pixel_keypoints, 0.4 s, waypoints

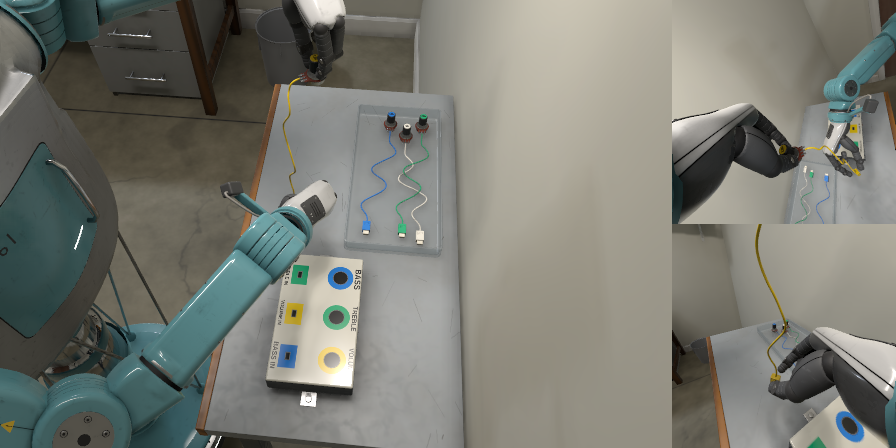R -63 -37 898, -32 -3 95, 84 -46 27, 8, tips 15 31 125, 15 65 126, 6 44 74. L -26 -201 705, 0 56 83, -60 -66 45, 3, tips 15 -35 124, 16 -60 125, 7 -45 63. Base. Camera 839, 0 -56 -83

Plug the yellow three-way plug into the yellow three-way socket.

R480460503454466504464458502t500508500i501490500m500500500 L475137500474255498483267501t501487496i502513496m500500500 B500500500
